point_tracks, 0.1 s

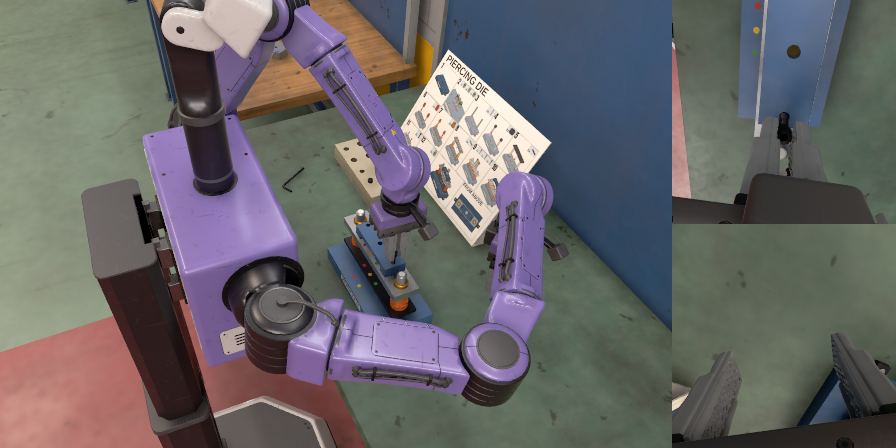R 322 98 1195, 0 70 72, -53 61 -59, 72. L 114 52 1194, 0 70 71, 94 -25 24, 12. Base. Camera 1077, -1 -70 -71
0: (512.6, 230.8, 1.110)
1: (508.7, 258.1, 1.223)
2: (491.1, 289.1, 1.168)
10: (398.0, 205.3, 1.108)
11: (401.1, 247.7, 1.198)
12: (386.2, 252.0, 1.190)
base: (0.000, 0.000, 0.000)

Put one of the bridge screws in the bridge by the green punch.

0: (512.5, 230.8, 1.110)
1: (508.7, 258.1, 1.223)
2: (491.1, 289.0, 1.168)
10: (397.9, 207.4, 1.112)
11: (398.3, 250.3, 1.200)
12: (388.9, 252.9, 1.195)
